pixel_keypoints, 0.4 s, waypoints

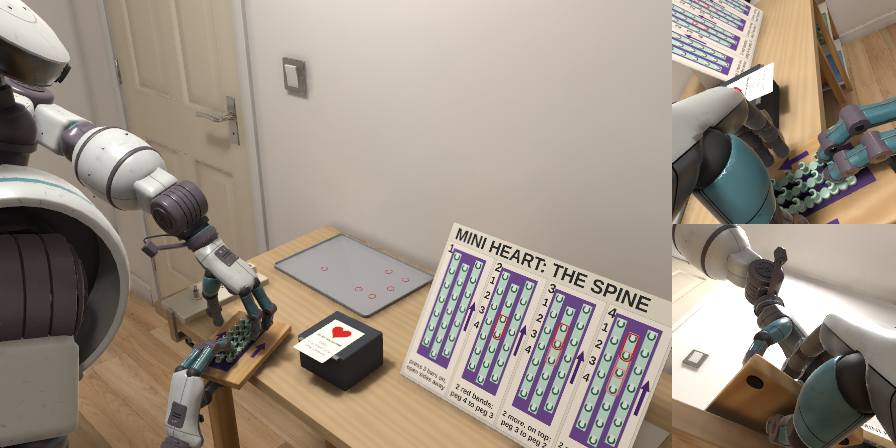R -220 265 1332, 48 -39 79, -4 -91 -42, 31, tips 22 38 153, 30 90 154, 6 90 154. L -193 194 1357, 3 88 47, -90 -18 39, 66, tips 21 -15 153, 30 -101 154, 6 -101 155. Camera 832, -5 -90 -44

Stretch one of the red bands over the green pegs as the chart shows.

R344759500386715497384692502t502525491i499485497m500489497 L395583506383651506421667507t500501500i500500500m500500500
